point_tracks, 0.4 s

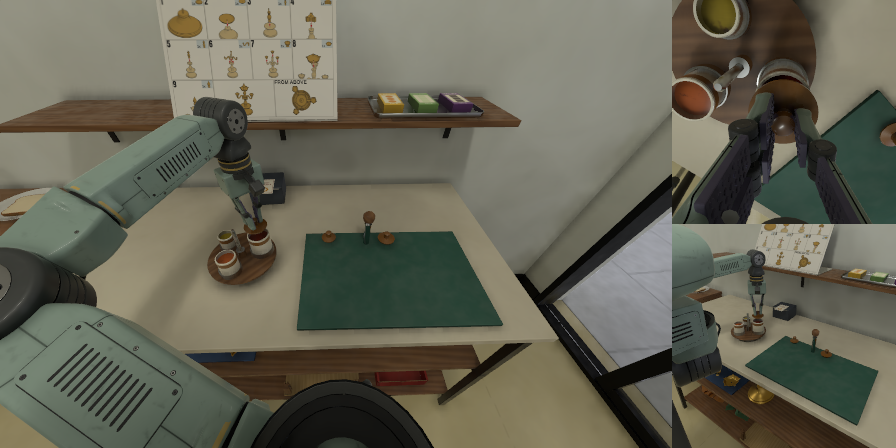R -212 -15 606, 0 73 68, 71 -48 52, 15. Base. Camera 553, 0 -74 -68
0: (239.3, 176.5, 0.524)
1: (246.0, 220.4, 0.597)
2: (258.3, 214.0, 0.615)
base: (0.000, 0.000, 0.000)

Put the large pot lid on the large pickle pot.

0: (241.6, 183.5, 0.537)
1: (250.6, 224.2, 0.613)
2: (257.3, 220.6, 0.624)
